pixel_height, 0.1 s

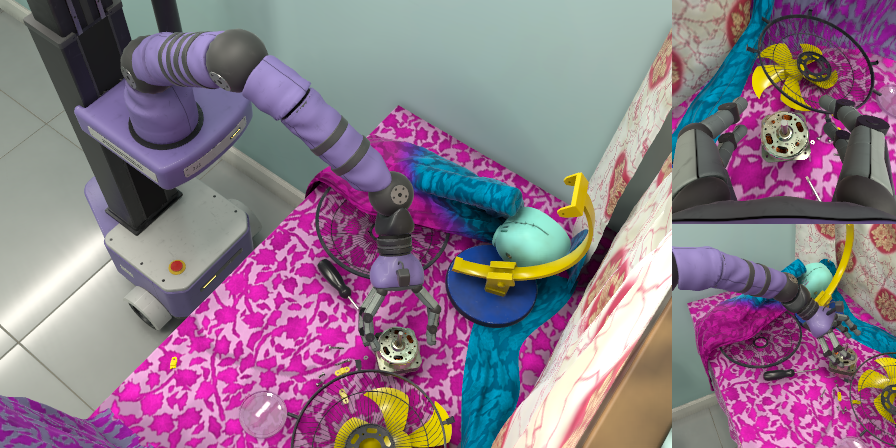R 132 1147 500, 9 64 -77, -99 0 -12, 79, tips 18 -48 147, 18 47 147, -18 57 147, -18 -55 146. Camera 1255, 1 84 54, 100 -2 0

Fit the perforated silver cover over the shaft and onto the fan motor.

R401320144500500500510t500495500i500506500m500497499r500500501
